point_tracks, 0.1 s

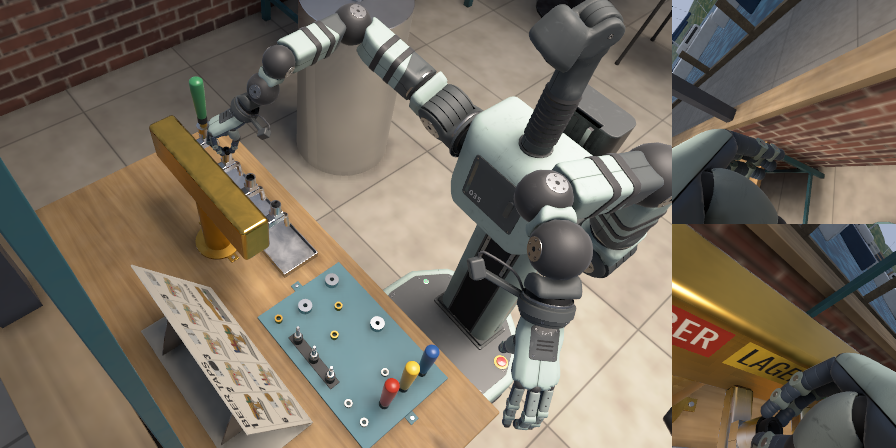R -264 -177 1313, -7 57 82, -99 5 -12, 11, tips 12 24 105, 20 46 105, 5 51 105, -8 35 49. L 226 209 724, -7 58 81, 8 -81 59, 81, tips 13 10 103, 18 -89 104, 3 -89 105, -11 -90 102. Base. Camera 1237, 7 -58 -81
0: (219.1, 111.9, 1.215)
1: (230.9, 148.6, 1.315)
2: (217.5, 149.0, 1.311)
3: (0.012, 0.024, 0.105)
4: (0.020, 0.046, 0.105)
5: (0.005, 0.051, 0.105)
6: (-0.008, 0.035, 0.049)
10: (541.2, 345.3, 0.627)
11: (503.0, 346.2, 0.754)
12: (510.9, 420.9, 0.695)
13: (0.013, 0.010, 0.103)
14: (0.018, -0.089, 0.104)
15: (0.003, -0.089, 0.105)
16: (-0.011, -0.090, 0.102)
base: (0.000, 0.000, 0.000)

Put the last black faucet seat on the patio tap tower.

0: (219.1, 112.0, 1.216)
1: (231.4, 148.7, 1.316)
2: (217.2, 149.1, 1.312)
3: (0.012, 0.024, 0.104)
4: (0.020, 0.047, 0.105)
5: (0.005, 0.053, 0.105)
10: (541.0, 345.4, 0.627)
11: (502.8, 346.2, 0.754)
12: (510.6, 421.0, 0.695)
